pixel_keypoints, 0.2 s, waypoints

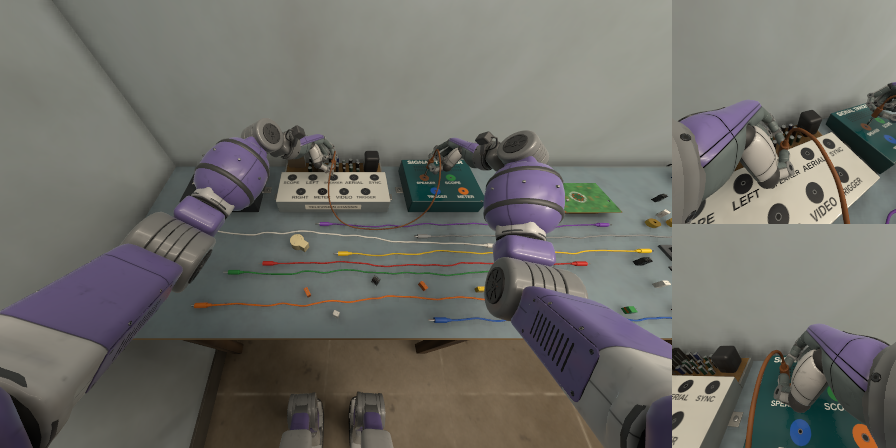R 263 -167 642, -63 34 70, 18 -81 56, 3, tips 18 34 106, 18 59 108, 6 45 63, -10 44 56. L -4 -167 644, 63 55 54, -21 80 -56, 3, tips 18 -34 106, 19 -58 108, 6 -46 62, -10 -43 56. Base. Head 0 55. Camera 1324, 0 -57 -82

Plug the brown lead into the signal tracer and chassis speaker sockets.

R634375499590415505590410497t501504498i501495497m500500500r500500500 L468364498497415504497410497t501494497i501507496m500500500r500500500 B500500500 E501497
